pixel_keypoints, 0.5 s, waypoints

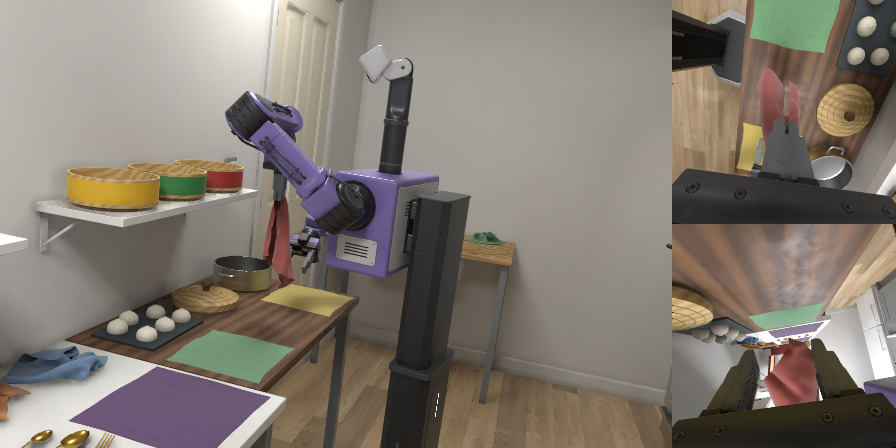R -133 134 1995, -31 62 -72, 95 16 -27, 59. L -162 -80 1777, -11 98 18, -95 -16 28, 2. Base. Camera 1457, 11 -98 -18

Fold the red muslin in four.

R470525500446558500469564500 L446393500440456499445456500
